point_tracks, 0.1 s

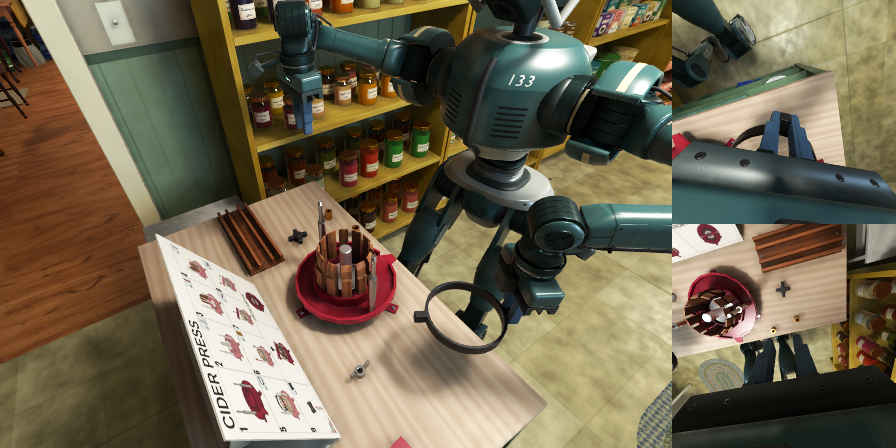R -72 -220 775, 4 75 66, -52 -55 65, 25. L 309 156 612, 4 75 66, 2 66 -75, 13. Base. Camera 1438, -4 -75 -66
0: (297.1, 68.7, 0.695)
1: (307.7, 128.4, 0.760)
2: (298.3, 121.0, 0.790)
10: (532.3, 265.9, 0.532)
11: (513.3, 319.2, 0.600)
12: (505.9, 303.3, 0.624)
base: (0.000, 0.000, 0.000)

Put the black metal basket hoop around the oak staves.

0: (297.1, 68.9, 0.696)
1: (307.7, 128.5, 0.761)
2: (298.3, 121.1, 0.790)
10: (523.3, 230.4, 0.513)
11: (503.5, 286.5, 0.585)
12: (498.5, 277.3, 0.600)
